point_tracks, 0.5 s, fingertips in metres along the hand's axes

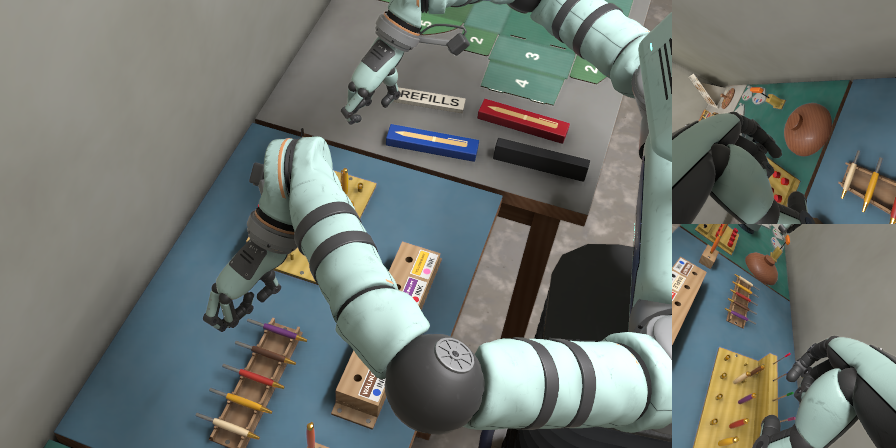R 51 -159 1302, 0 62 79, -79 48 -38, 25, tips 13 13 90, 13 65 91, 5 37 63. L -108 108 1079, 7 67 74, 72 -54 43, 25, tips 13 -13 91, 13 -65 92, 5 -37 63. Base. Camera 1999, 0 -62 -78
0: (372.7, 50.0, 1.208)
1: (381.9, 106.9, 1.311)
2: (357.8, 120.4, 1.294)
3 thumb: (0.013, 0.013, 0.090)
4 index: (0.013, 0.065, 0.091)
5 middle: (0.005, 0.037, 0.063)
10: (230.5, 248.0, 0.991)
11: (259.8, 302.1, 1.089)
12: (231.2, 323.9, 1.070)
13 thumb: (0.013, -0.013, 0.091)
14 index: (0.013, -0.065, 0.092)
15 middle: (0.005, -0.037, 0.063)
base: (0.000, 0.000, 0.000)

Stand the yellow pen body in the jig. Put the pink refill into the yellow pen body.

0: (314.2, 65.4, 1.258)
1: (324.0, 121.4, 1.357)
2: (308.5, 130.1, 1.346)
3 thumb: (0.014, 0.023, 0.090)
4 index: (0.015, 0.053, 0.091)
10: (210.2, 301.5, 1.062)
11: (242.5, 347.2, 1.159)
12: (231.4, 364.6, 1.144)
13 thumb: (0.014, -0.023, 0.090)
14 index: (0.015, -0.052, 0.091)
15 middle: (0.005, -0.037, 0.062)
